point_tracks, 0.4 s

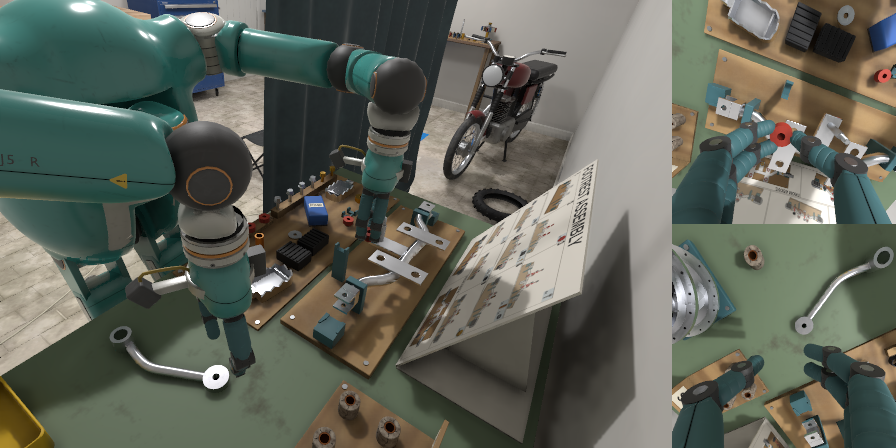R -126 143 435, -9 81 58, -51 -54 67, 43, tips 0 -31 146, 12 29 146, -12 29 147. L 61 8 623, -9 81 58, 28 -53 80, 13, tips 0 15 146, 12 -17 147, -12 -14 147. Base. Camera 1346, 9 -81 -57
0: (219.3, 268.5, 0.366)
1: (237.6, 364.0, 0.414)
2: (220.9, 323.8, 0.456)
3: (0.000, -0.031, 0.146)
4: (0.012, 0.029, 0.146)
5: (-0.012, 0.029, 0.147)
10: (382.5, 163.7, 0.554)
11: (372.5, 222.2, 0.636)
12: (368.5, 232.9, 0.610)
13: (0.000, 0.015, 0.146)
14: (0.012, -0.017, 0.147)
15: (-0.012, -0.014, 0.147)
base: (0.000, 0.000, 0.000)

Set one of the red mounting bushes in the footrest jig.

0: (219.3, 268.4, 0.365)
1: (237.6, 363.9, 0.414)
2: (220.8, 323.6, 0.456)
10: (433.6, 184.3, 0.548)
11: (417.3, 243.2, 0.624)
12: (415.7, 250.1, 0.609)
13: (0.000, 0.000, 0.140)
14: (0.012, -0.004, 0.142)
15: (-0.012, -0.003, 0.142)
